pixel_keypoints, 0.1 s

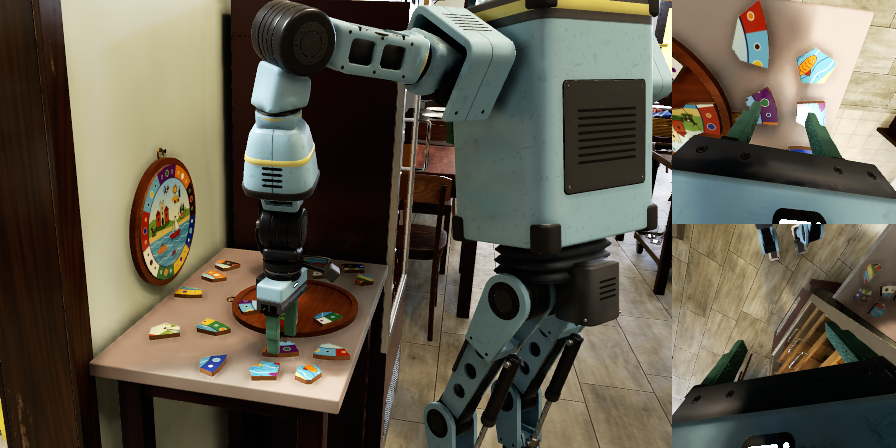R 335 -219 1549, -4 95 30, -85 13 -52, 110. L -96 202 1091, -4 95 30, -33 27 -90, 62. Base. Camera 569, 4 -95 -30

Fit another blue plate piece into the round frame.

R635298500 L464588474450699476475670473
